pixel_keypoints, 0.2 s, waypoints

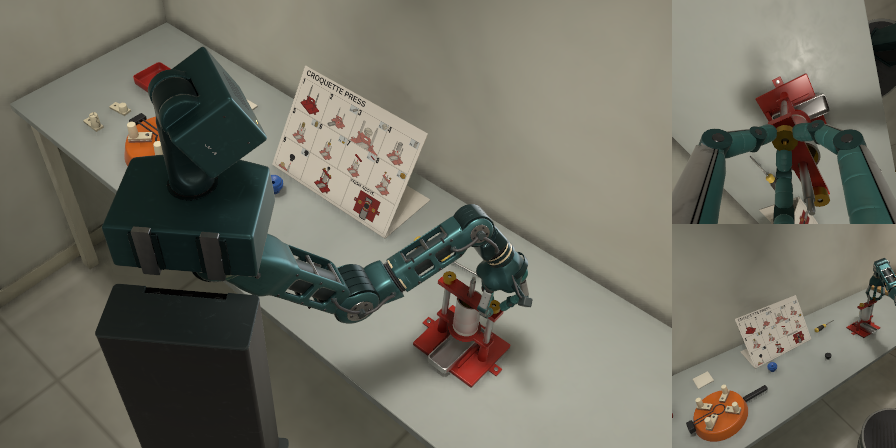R 330 168 1649, 1 68 73, -99 -12 12, 21, tips 0 -18 149, 17 10 150, -16 9 150. Base. Camera 1537, -1 -68 -73

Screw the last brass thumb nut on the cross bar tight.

R664565500662623498650615501t500512493i478487487m521488487 B500500500
